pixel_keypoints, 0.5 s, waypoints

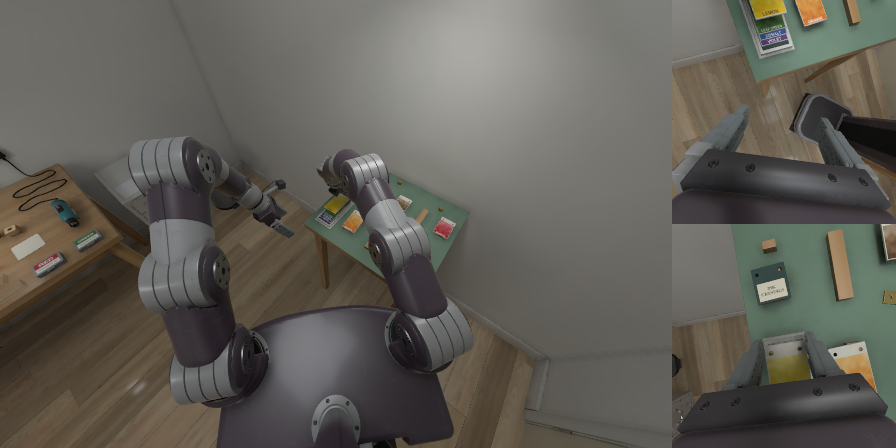R 38 -131 938, 27 22 94, 79 51 -35, 57. L -176 -4 788, 43 44 79, 38 70 -60, 94. Base. Camera 761, 0 -56 -83

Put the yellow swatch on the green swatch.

R500438512502450508514460513 L426471500453515500445481500 B500500500
